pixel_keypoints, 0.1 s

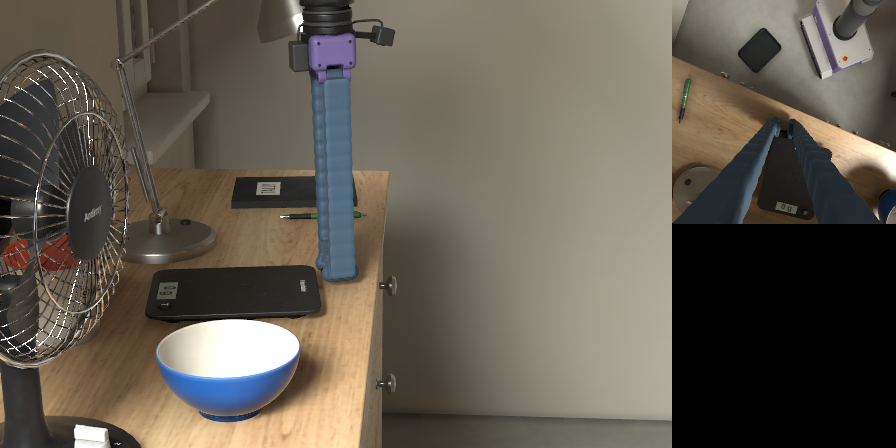R 0 47 1525, 4 95 31, 21 30 -93, 18. Camera 539, -1 -95 -30

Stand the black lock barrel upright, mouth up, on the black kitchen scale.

R496419499497541498502552501
